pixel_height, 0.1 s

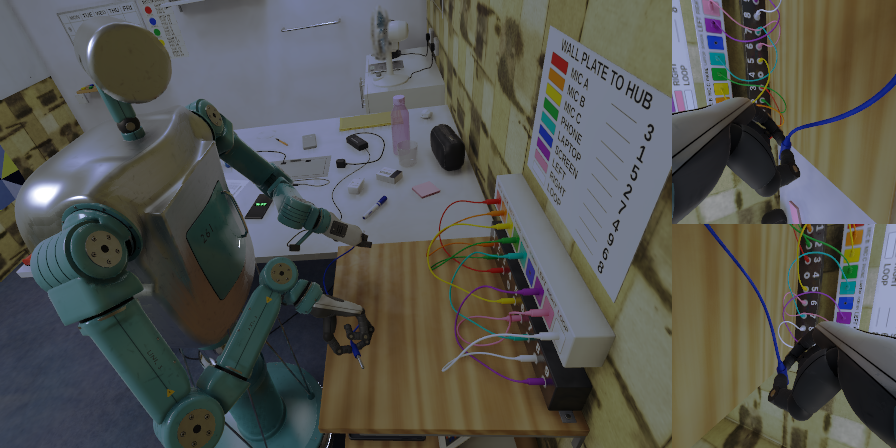R -63 678 458, 20 75 -63, 93 6 36, 2, tips 18 34 106, 18 58 108, 6 45 63. L -43 687 815, 29 75 59, -87 -5 49, 2, tips 18 -34 106, 19 -58 107, 6 -45 63. Base. Camera 778, -9 60 79, 99 15 0

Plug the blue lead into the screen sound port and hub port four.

R365330143500477502498t501507496i502493496m500500500 L364232128500527501498t501493497i501507497m500500500 B500500500
